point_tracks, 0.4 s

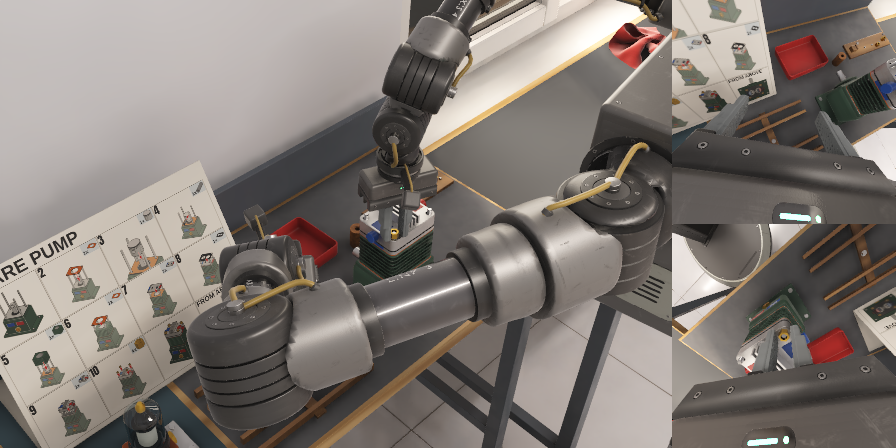R 92 9 1348, -1 74 67, -93 24 -27, 19. L -95 84 1290, -10 11 99, 99 -10 11, 94. Camera 1128, 0 -74 -67
0: (397.8, 169.4, 1.267)
1: (404.8, 225.9, 1.353)
2: (382.0, 231.9, 1.342)
10: (274.1, 274.6, 1.172)
11: (309.4, 274.6, 1.297)
12: (233.9, 282.5, 1.284)

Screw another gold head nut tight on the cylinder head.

0: (398.0, 169.4, 1.267)
1: (403.7, 224.7, 1.355)
2: (383.4, 233.3, 1.340)
10: (274.2, 274.6, 1.171)
11: (309.5, 274.7, 1.296)
12: (234.0, 282.5, 1.284)
